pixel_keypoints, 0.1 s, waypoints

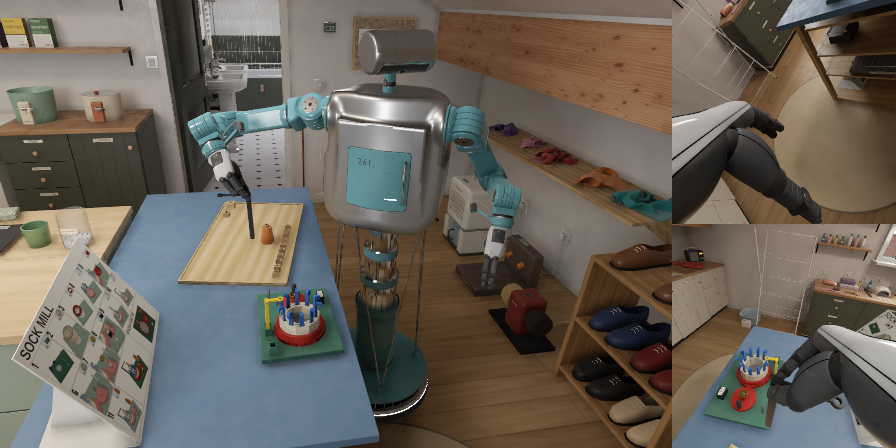R -242 -77 1186, 53 74 41, 2 47 -88, 1, tips 15 34 124, 16 55 126, 7 45 63. L 446 138 1297, 0 82 58, 30 -55 78, 96, tips 15 12 123, 21 -106 124, 4 -106 125. Base. Camera 794, 1 -89 -45

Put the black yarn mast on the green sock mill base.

R394422445419486414415488421t503518494i503482492m500500500 L657520500 B500500500
